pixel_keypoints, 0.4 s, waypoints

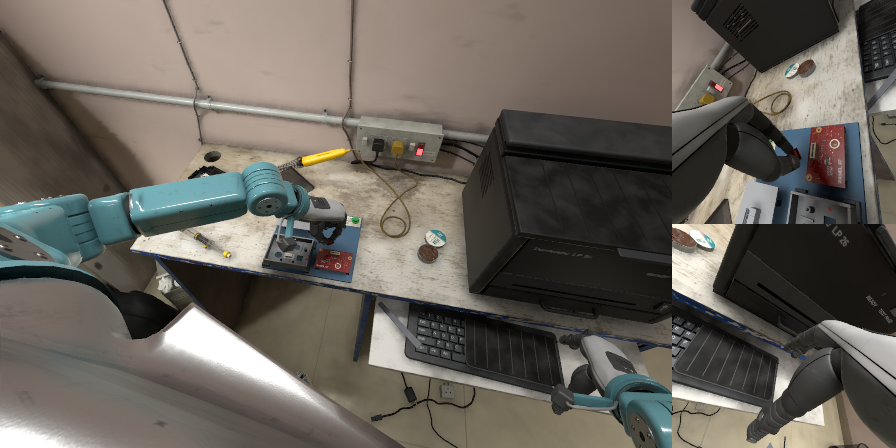R 381 248 511, 0 60 80, 52 -69 51, 96, tips 15 -12 123, 21 106 124, 4 106 125. L -16 31 677, 1 59 81, -89 38 -27, 0, tips 15 -37 124, 16 -57 124, 7 -45 63. Base. Head 31 53. Camera 626, 0 -60 -80

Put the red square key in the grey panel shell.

L478471493479527492485519497t501492498i501507497m500500500 B500500500
